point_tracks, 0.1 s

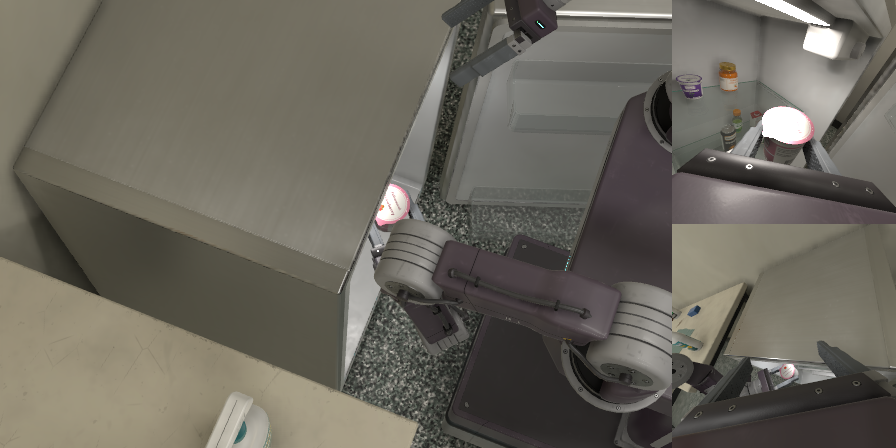R 169 -249 1567, -74 43 51, -3 -78 62, 110. L 82 -29 1827, -28 -70 66, 95 -29 10, 60. Camera 2356, 1 -34 -94
0: (527.3, -0.8, 1.506)
1: (460.6, 77.7, 1.526)
2: (451.6, 14.2, 1.607)
10: (409.0, 257.9, 1.747)
11: (408.2, 198.2, 1.831)
12: (361.8, 212.1, 1.822)

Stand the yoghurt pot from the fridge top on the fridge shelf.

0: (527.3, -0.8, 1.506)
1: (460.6, 77.7, 1.526)
2: (451.5, 14.1, 1.607)
10: (401.5, 250.2, 1.796)
11: (393.7, 192.6, 1.879)
12: (350.9, 210.1, 1.868)
